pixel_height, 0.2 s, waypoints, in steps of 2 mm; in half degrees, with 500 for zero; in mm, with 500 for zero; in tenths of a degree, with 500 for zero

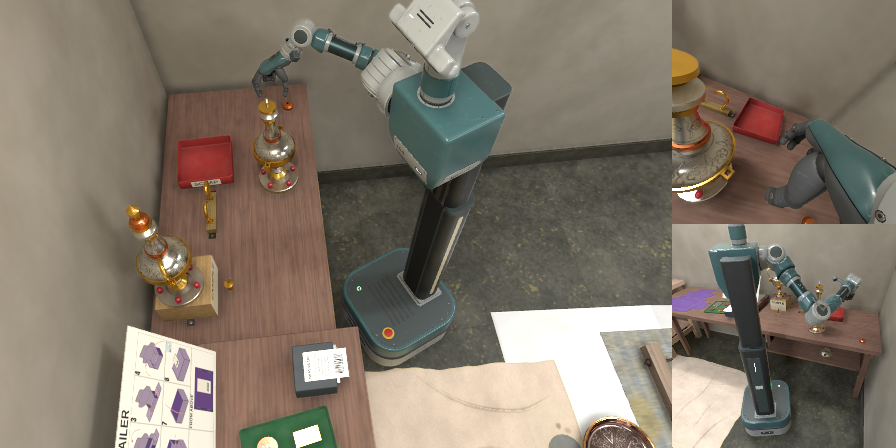R -207 1186 1222, -2 97 -25, -100 -1 2, 66, tips 15 7 125, 24 88 125, 6 88 125, -10 40 66, -21 39 60. Base. Camera 2165, 0 86 52, 100 0 0

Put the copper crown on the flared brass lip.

R275092470507514499497t500501500i500497500m500498500r499500500l500500500 B500500500
